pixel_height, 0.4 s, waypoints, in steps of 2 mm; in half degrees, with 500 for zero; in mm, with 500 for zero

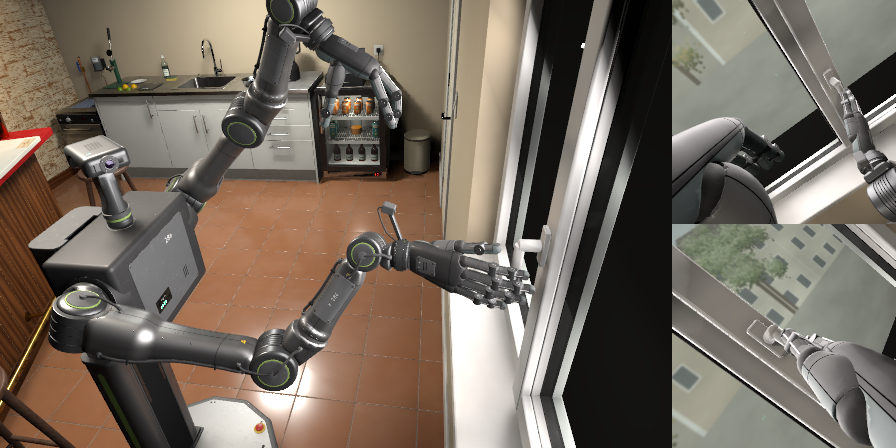R 269 516 711, 94 2 35, 35 -3 -94, 33, tips 66 124 89, 32 170 116, 5 178 126, -22 170 118, -47 146 101. L 23 300 863, 0 100 1, -98 0 18, 114, tips 18 13 147, 25 -124 148, 5 -124 149, -15 -125 145, -33 -123 122. Camera 1917, -4 53 85, 100 7 0

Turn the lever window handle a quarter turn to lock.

R493232706518492497485t500500500i499496505m499493507r500477519l500500500 L358120809500500500500
